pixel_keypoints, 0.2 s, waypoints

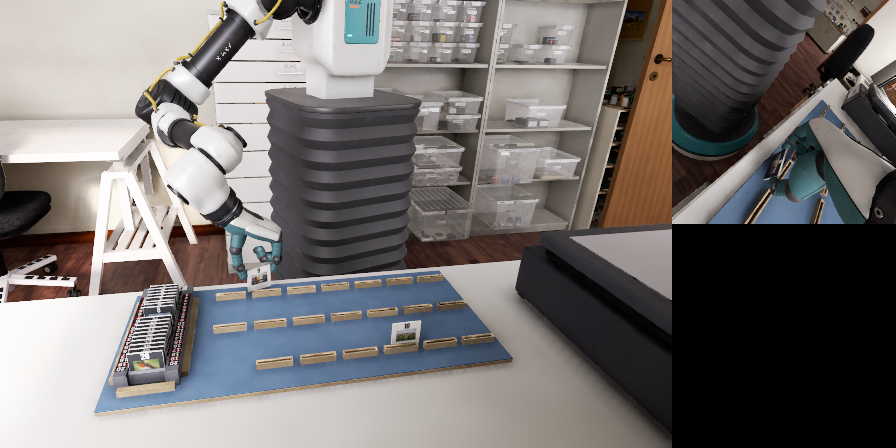R -144 84 832, -2 92 39, 86 -18 48, 28, tips 15 17 124, 15 76 126, 6 44 74, -10 41 66, -21 39 60. Base. Camera 460, 2 -92 -39

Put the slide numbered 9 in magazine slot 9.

R419476499414568504430562495t500503499i501495499m500500497r500500497l500500497 B500500500
